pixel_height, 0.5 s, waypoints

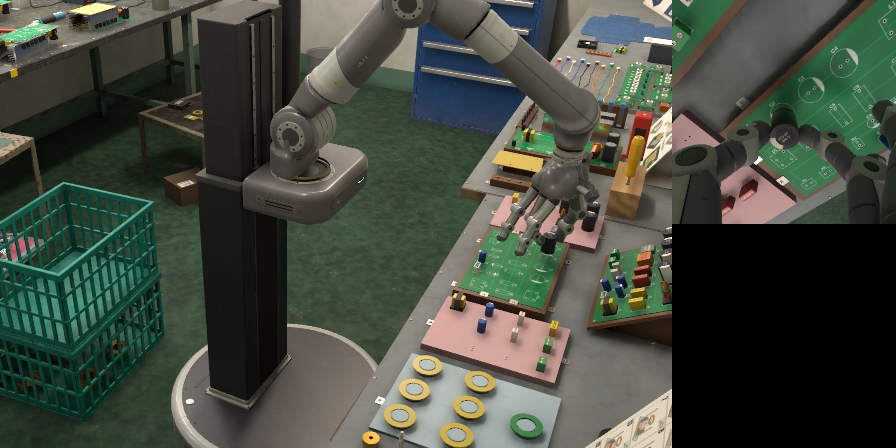R 489 800 1401, -1 100 0, -94 -1 -35, 25, tips 0 -25 176, 30 94 176, 0 24 178, -30 100 174. Base. Camera 881, 2 49 87, 100 -3 0

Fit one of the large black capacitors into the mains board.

R550236073500500500485t500504498i500500500m500492498r500494502 B500500500
